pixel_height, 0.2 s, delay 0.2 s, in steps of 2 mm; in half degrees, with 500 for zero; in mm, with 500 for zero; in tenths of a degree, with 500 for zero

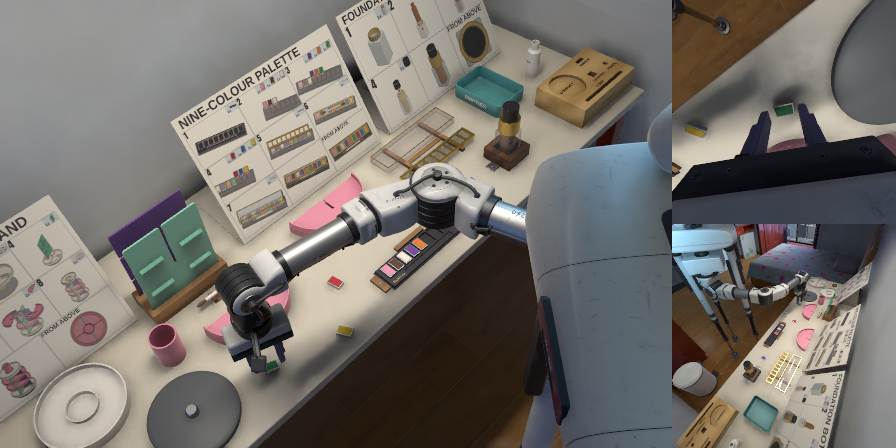R -245 1093 631, 0 100 0, -91 0 -41, 39. Base. Camera 1909, -8 75 65, 99 11 0

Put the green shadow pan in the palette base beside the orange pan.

R268361404500499501500 B500500500
